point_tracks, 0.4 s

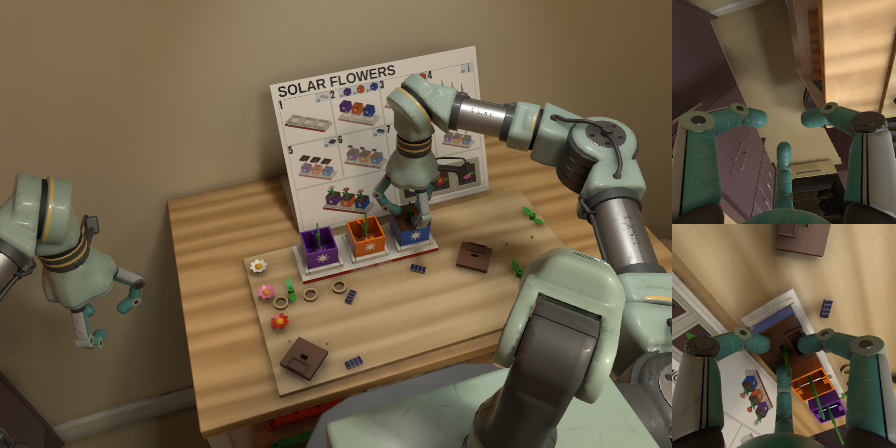R 140 -17 1063, 5 74 67, -68 51 -52, 35, tips 0 -26 132, 22 13 132, -22 13 132. L -344 144 843, 4 69 73, 82 -43 37, 42, tips 0 29 133, 25 -14 133, -25 -14 133. Base. Camera 847, -3 -69 -73
0: (412.0, 161.9, 0.983)
1: (418.2, 206.6, 1.078)
2: (400.4, 221.3, 1.049)
3: (0.000, -0.026, 0.132)
4: (0.022, 0.013, 0.132)
5: (-0.022, 0.013, 0.132)
10: (74.8, 269.2, 0.756)
11: (124.3, 309.4, 0.855)
12: (84.2, 330.0, 0.832)
13: (0.000, 0.029, 0.133)
14: (0.025, -0.014, 0.133)
15: (-0.025, -0.014, 0.133)
base: (0.000, 0.000, 0.000)

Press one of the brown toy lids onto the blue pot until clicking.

0: (411.6, 168.8, 0.995)
1: (418.0, 212.4, 1.089)
2: (400.1, 227.3, 1.060)
4: (0.022, 0.012, 0.132)
10: (74.7, 269.4, 0.756)
11: (124.3, 309.5, 0.855)
12: (84.0, 330.2, 0.832)
14: (0.026, -0.015, 0.133)
15: (-0.026, -0.015, 0.133)
